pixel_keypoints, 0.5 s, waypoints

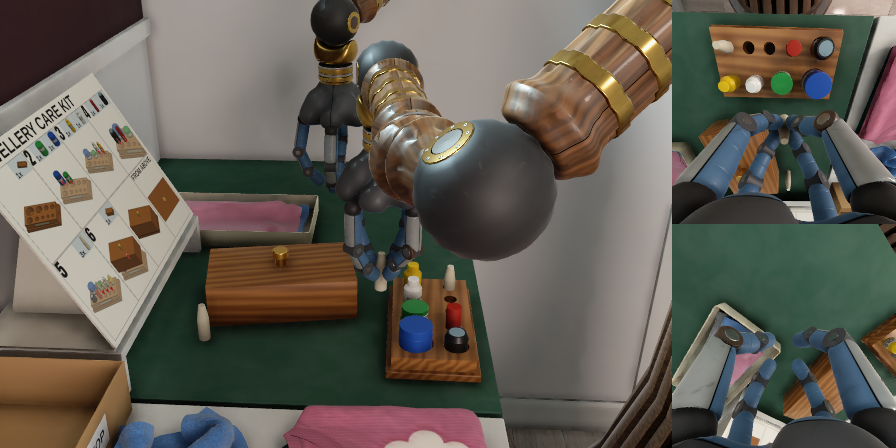R 1 -86 1355, 1 90 44, -14 44 -89, 43, tips 0 -31 179, 30 0 179, 0 31 179, -31 0 179. L 65 60 1071, 0 90 44, 67 33 -67, 13, tips 0 17 178, 16 0 179, 1 -16 178, -16 0 179. Base. Camera 652, -1 -90 -44

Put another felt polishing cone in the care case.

R499335500502418502497439498i500500500m500501500r500500500 L619438548620551550609544542t500490494i483500490m499516490r517500490 B500500500
